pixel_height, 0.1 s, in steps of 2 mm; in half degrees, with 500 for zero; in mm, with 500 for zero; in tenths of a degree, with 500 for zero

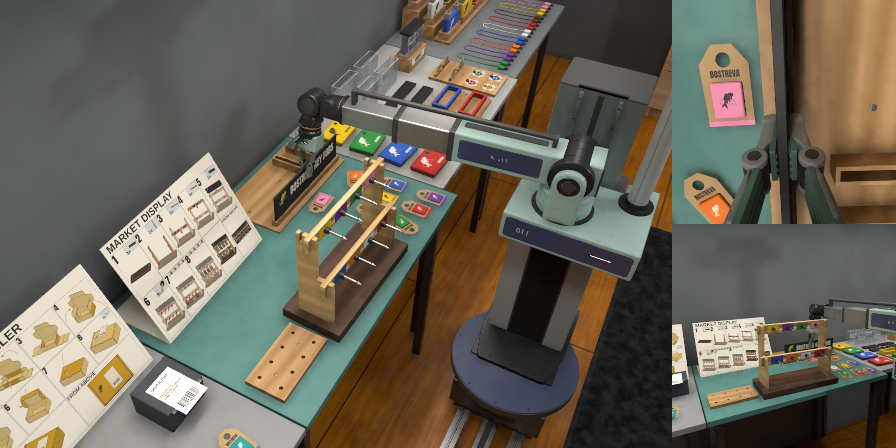R -84 1263 1579, -10 98 -18, -87 0 49, 5. Base. Camera 2148, 0 68 73, 100 0 0

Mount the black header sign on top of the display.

R305167451500500500495 B500500500
